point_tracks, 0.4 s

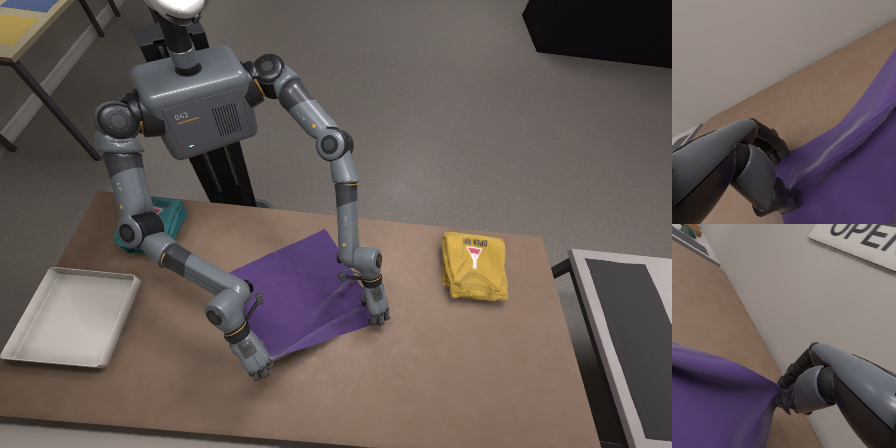R -196 392 878, 6 65 76, 57 60 -56, 0, tips 16 43 124, 24 53 126, 6 50 126, -13 48 121. L 110 295 1060, -9 51 85, -42 -79 44, 45, tips 17 -16 124, 26 -77 125, 6 -78 124, -15 -77 121. Base. Camera 1085, 7 -49 -87
0: (254.0, 348.5, 0.787)
1: (263.2, 360.3, 0.883)
2: (266.4, 366.4, 0.872)
3: (0.016, 0.043, 0.124)
4: (0.024, 0.053, 0.126)
5: (0.006, 0.050, 0.126)
6: (-0.013, 0.048, 0.121)
10: (374.5, 299.5, 0.958)
11: (363.2, 301.8, 1.074)
12: (372.2, 319.3, 1.046)
13: (0.017, -0.016, 0.124)
14: (0.026, -0.077, 0.125)
15: (0.006, -0.078, 0.124)
16: (-0.015, -0.077, 0.121)
base: (0.000, 0.000, 0.000)

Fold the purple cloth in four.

0: (254.0, 348.5, 0.787)
1: (263.2, 360.3, 0.883)
2: (266.5, 366.4, 0.872)
3: (0.021, 0.074, 0.109)
4: (0.022, 0.034, 0.117)
5: (0.006, 0.039, 0.120)
10: (375.6, 302.1, 0.963)
11: (365.0, 305.5, 1.077)
12: (372.4, 319.9, 1.054)
13: (0.017, -0.021, 0.124)
14: (0.026, -0.072, 0.125)
15: (0.006, -0.071, 0.124)
16: (-0.015, -0.070, 0.121)
